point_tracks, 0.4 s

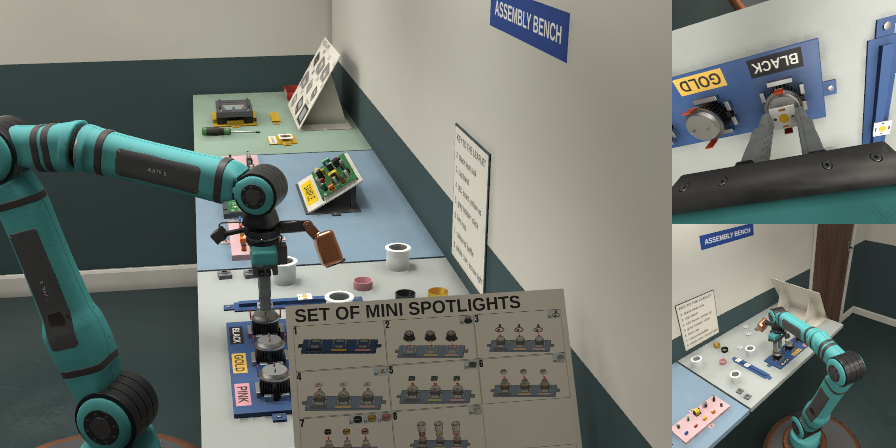R -137 148 1958, 1 94 33, -13 -32 94, 29. Base. Camera 858, -1 -95 -33
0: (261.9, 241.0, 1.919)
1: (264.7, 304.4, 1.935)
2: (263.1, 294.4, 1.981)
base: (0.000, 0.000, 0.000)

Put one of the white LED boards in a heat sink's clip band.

0: (262.0, 247.2, 1.923)
1: (264.6, 309.5, 1.943)
2: (263.2, 301.0, 1.982)
